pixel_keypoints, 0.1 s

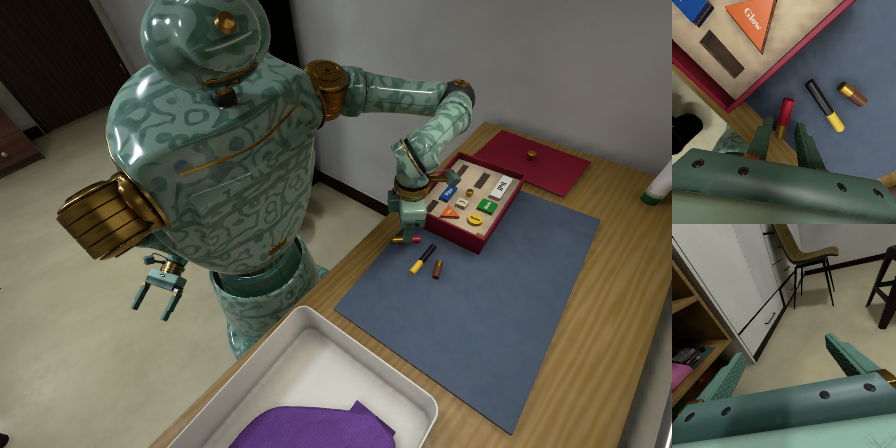R -560 262 1002, -31 88 -37, -93 -19 33, 110. L 160 15 752, 9 66 74, -3 75 -66, 31. Base. Camera 1367, -9 -66 -74

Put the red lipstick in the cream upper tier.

R334573500 L574455510 B500500500
